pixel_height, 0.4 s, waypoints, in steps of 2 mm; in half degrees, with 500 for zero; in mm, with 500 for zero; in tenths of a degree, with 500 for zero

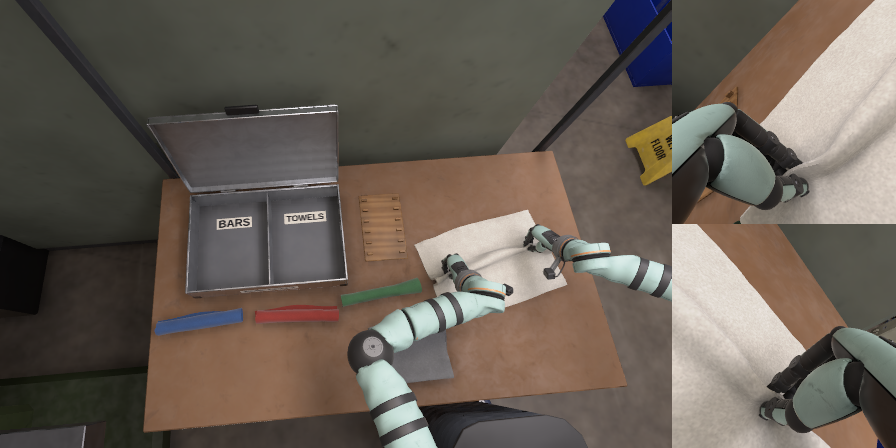R 534 1014 314, 0 100 -1, -32 1 95, 0, tips 12 29 105, 17 41 105, 2 42 105. L 311 1015 238, 0 100 1, 32 1 -95, 1, tips 12 -28 105, 18 -42 105, 3 -41 105. Base. Camera 1891, 0 94 35, 100 0 0

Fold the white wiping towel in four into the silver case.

R534234457502503500499t506535481i498478488m503489494 L453260457502502500499t505465482i497523487m502512493 B500500500
